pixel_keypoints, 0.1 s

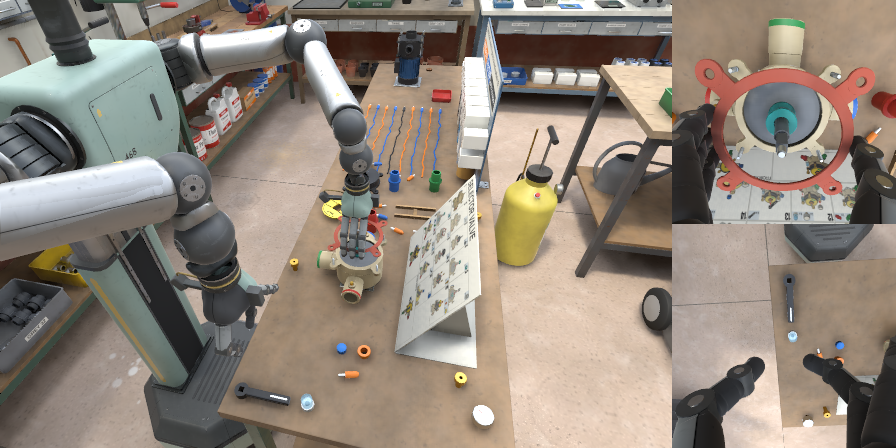R -160 191 657, 6 75 66, 22 -65 73, 36, tips 0 -28 145, 23 99 133, 0 26 147, -23 101 131. L 60 25 1012, 6 75 66, 26 -65 71, 126, tips 0 72 146, 23 -70 147, 0 -74 146, -23 -70 148. Base. Camera 857, -5 -76 -65

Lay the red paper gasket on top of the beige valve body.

R390597500401682503412644497t500500500i500504496m500501500r500502498 L520467513526495507515546517t500493503i500504501m500504502r500502501 B500500500
